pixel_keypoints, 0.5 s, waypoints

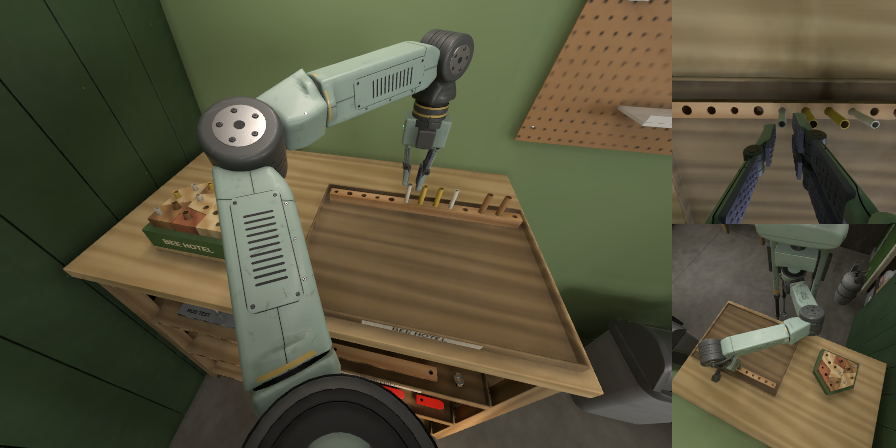R 182 -107 596, 1 71 70, 98 15 -16, 18. Base. Head 2 45. Camera 450, 0 -71 -70

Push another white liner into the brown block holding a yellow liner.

R586368521567438517580440519
